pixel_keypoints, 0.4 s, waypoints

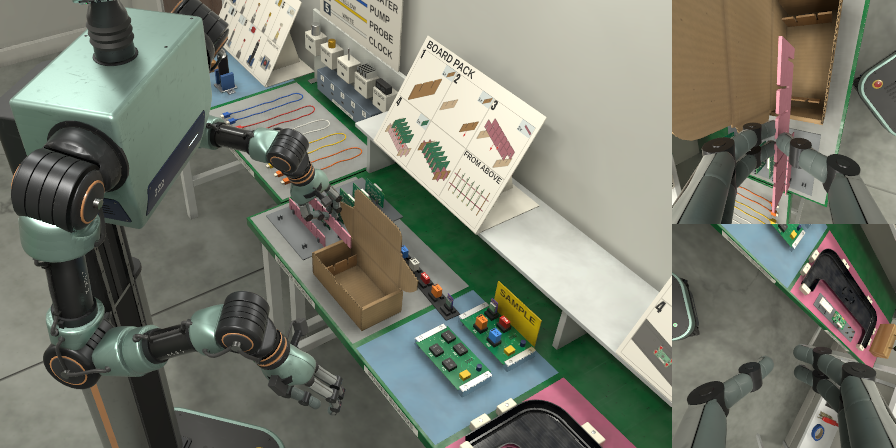R -21 293 1247, 49 64 59, 83 -14 -54, 20, tips 0 -19 145, 12 18 146, -12 18 146. L -23 -21 1743, 32 56 77, -78 61 -11, 0, tips 0 1 142, 12 -13 148, -12 -13 147. Base. Camera 1341, 0 -75 -67

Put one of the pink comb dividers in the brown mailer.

R448708499475766500498764498t500500500i500500500m500500500 L497483492510531493516523493t500490495i500509497m500510496 B500500500
